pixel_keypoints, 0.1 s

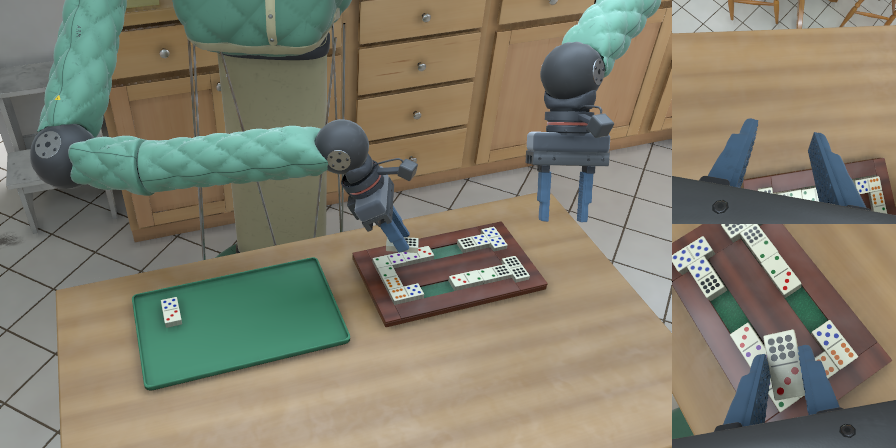R 115 25 1279, 51 72 48, -10 60 -80, 27. L 342 -16 1099, -2 99 14, -100 -2 1, 47. Camera 1809, 1 -76 -65

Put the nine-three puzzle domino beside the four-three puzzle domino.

R552442508582501513587521518 L729363500
